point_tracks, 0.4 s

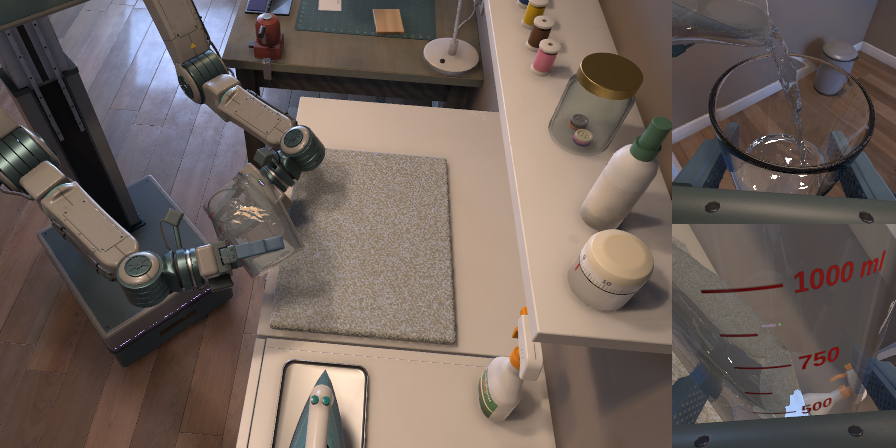R -103 41 908, 95 -22 20, 17 -17 -97, 107. L -205 8 1051, -68 73 -3, -67 -60 43, 74. Camera 929, 3 -60 -80
0: (199.5, 265.0, 0.884)
1: (270.5, 252.1, 0.970)
2: (275.0, 242.4, 0.847)
10: (270.5, 181.3, 1.054)
11: (213.3, 212.6, 1.071)
12: (242.4, 242.7, 1.031)

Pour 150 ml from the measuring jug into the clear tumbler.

0: (198.9, 263.9, 0.881)
1: (270.2, 250.4, 0.963)
2: (274.0, 240.4, 0.849)
10: (270.2, 180.7, 1.054)
11: (214.4, 213.6, 1.068)
12: (240.6, 240.5, 1.032)
